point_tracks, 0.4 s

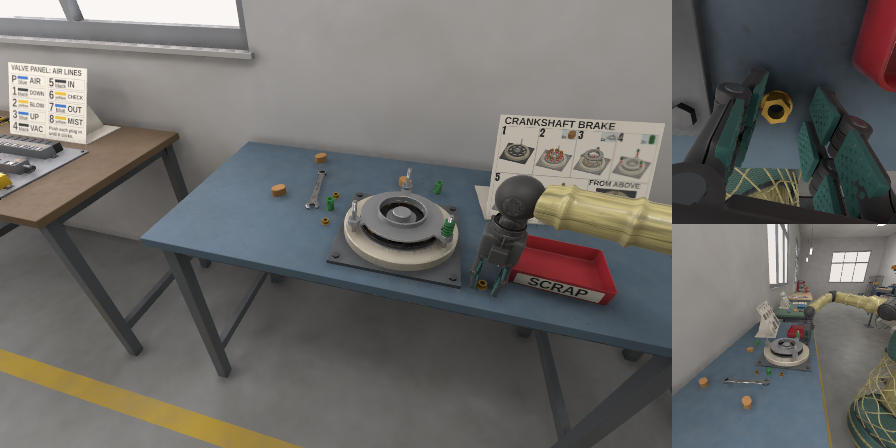R 352 132 772, 1 79 62, 86 31 -40, 36. Base. Camera 608, 0 -78 -62
0: (501.3, 240.7, 0.698)
1: (473.2, 274.9, 0.784)
2: (498.3, 284.0, 0.761)
base: (0.000, 0.000, 0.000)

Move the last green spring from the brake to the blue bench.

0: (513.8, 209.9, 0.649)
1: (482.3, 250.0, 0.734)
2: (509.5, 258.9, 0.712)
